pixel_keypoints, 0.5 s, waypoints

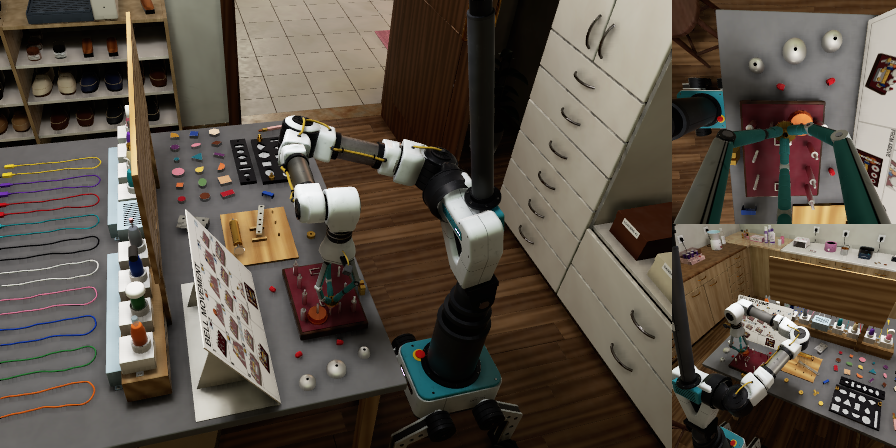R -9 183 1485, -8 77 63, -97 -21 14, 7, tips 0 -8 199, 10 6 199, -8 6 198. Base. Camera 1228, 6 -74 -67

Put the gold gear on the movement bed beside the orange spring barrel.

R499561507498614507491611506t500510497i482491492m516494494 B500500500
